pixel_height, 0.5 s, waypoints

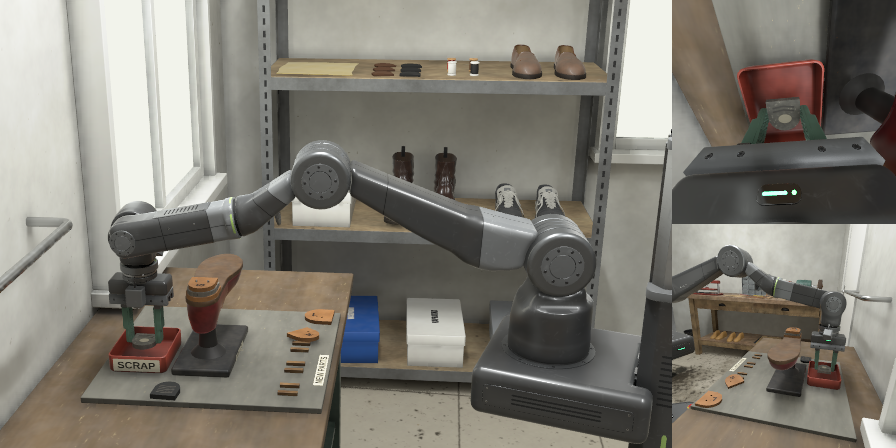R -365 757 1561, 0 100 0, 100 0 -9, 45. Camera 817, 0 32 95, 100 0 0

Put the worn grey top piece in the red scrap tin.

R144347032500500500515
